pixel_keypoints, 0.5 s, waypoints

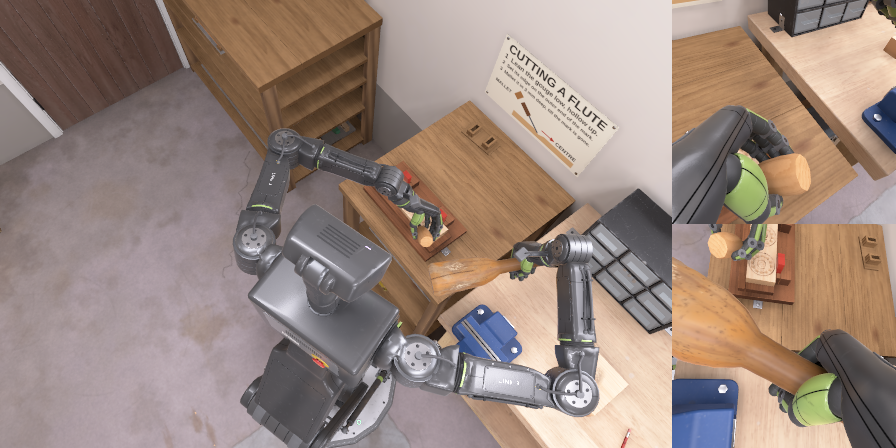R 464 133 1255, -8 75 66, -15 -66 74, 0, tips 14 50 119, 21 48 124, 5 36 118, -13 47 122, -27 48 108. L 261 39 1390, 10 89 45, -92 25 -30, 28, tips -10 -23 120, 21 -63 124, 5 -69 125, -12 -73 122, -27 -71 109. Base. Camera 2278, -2 -42 -91

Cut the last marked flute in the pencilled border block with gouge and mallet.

R694525499679580499676571499t516536472i496469480m501499499l500501500 L588464503585522505595518501t512467490i499513495m500510497r500505499l500505499 B500500500
